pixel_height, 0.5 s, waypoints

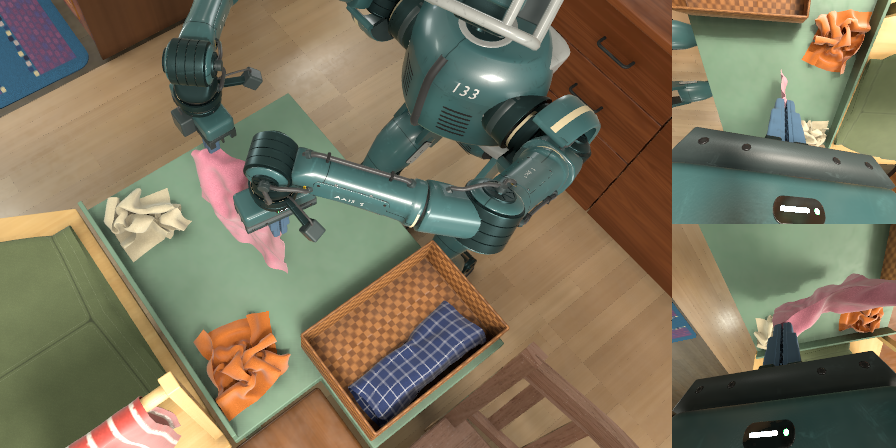R -168 933 574, 0 100 0, 60 0 -80, 1. L -51 934 424, 0 100 1, -89 1 -46, 2. Base. Camera 1212, 4 91 42, 100 -4 0

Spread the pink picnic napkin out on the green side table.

R210142279500500500499 L277226279500500500498
